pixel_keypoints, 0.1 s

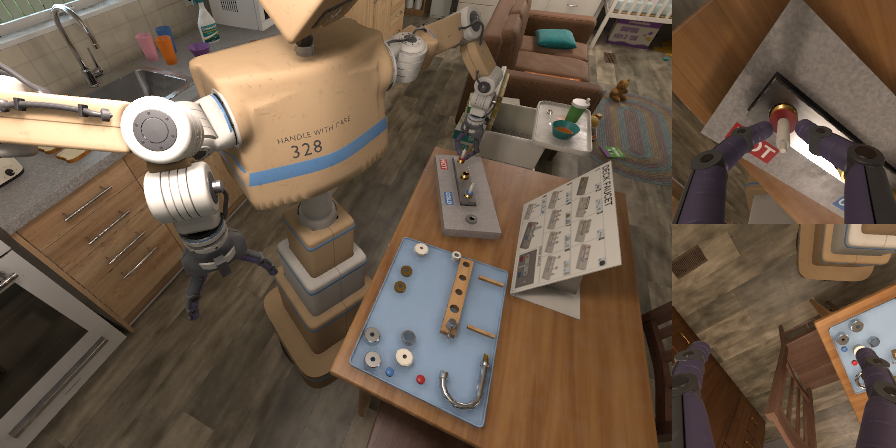R -177 116 564, 2 65 76, 82 -44 36, 126, tips 0 -74 146, 0 74 147. L 515 -282 1303, 1 65 76, 57 62 -54, 19, tips 0 18 146, 0 -17 147. Base. Camera 1663, -2 -65 -76

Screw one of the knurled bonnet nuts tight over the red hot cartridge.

R378537500t500500500i500500500 L635354498630398496621389501t500501500i500499500 B500500500
